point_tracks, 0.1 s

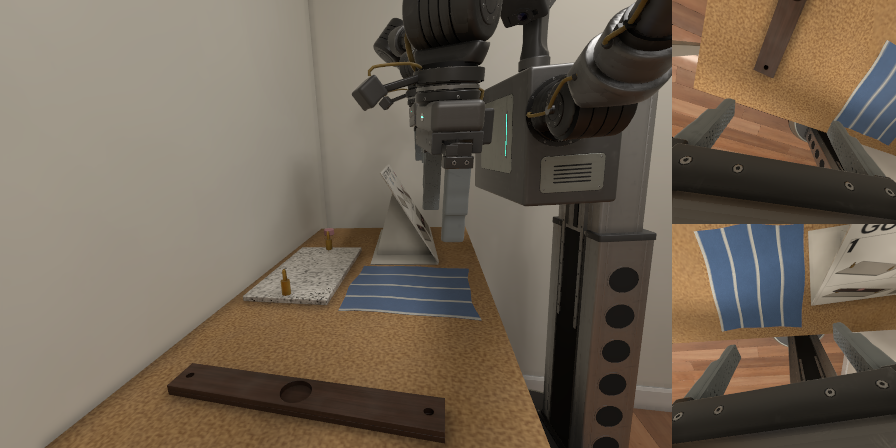R 209 -163 829, 8 97 21, 11 -22 97, 110. L 120 -13 397, 4 95 30, 8 -30 95, 110. Base. Camera 339, -8 -97 -21
0: (420.5, 103.2, 0.803)
1: (425.8, 156.4, 0.766)
2: (418.3, 154.7, 0.892)
10: (445.5, 101.8, 0.361)
11: (429.5, 198.5, 0.459)
12: (452.9, 230.2, 0.336)
base: (0.000, 0.000, 0.000)

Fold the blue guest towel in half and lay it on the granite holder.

0: (420.4, 103.2, 0.803)
1: (425.7, 156.4, 0.766)
2: (418.3, 154.7, 0.892)
10: (464.0, 119.0, 0.351)
11: (440.1, 209.1, 0.455)
12: (465.6, 253.4, 0.335)
